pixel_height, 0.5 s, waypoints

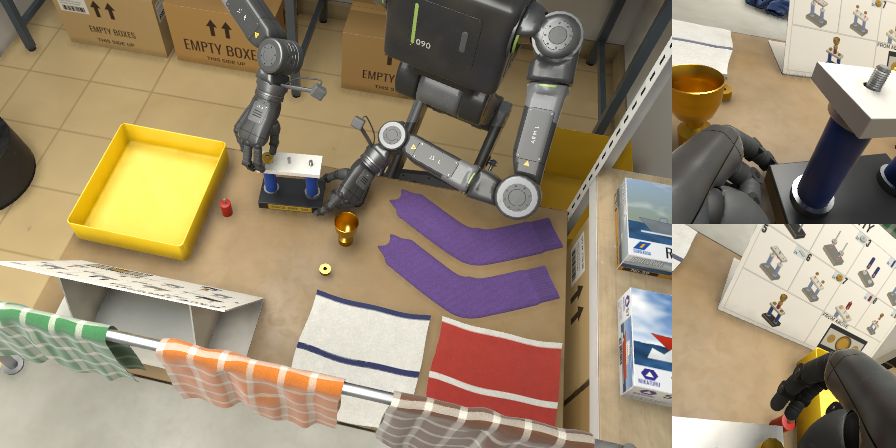R -142 1011 814, 0 100 -1, -52 -1 -85, 36, tips 15 20 124, 24 72 126, 7 72 125, -10 40 66, -21 39 60. L -26 1156 815, -76 64 9, 12 0 99, 51, tips 18 -2 124, 12 -90 125, 6 -45 62, -10 -43 56, -22 -42 51. Base. Camera 1173, 1 84 54, 100 -1 0

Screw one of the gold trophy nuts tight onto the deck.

R263156172500500500498t500501500m500500500r500500500l499500500 L319196019500499500485t501464496i504533496m500500500r500500500l501501501 B500500500
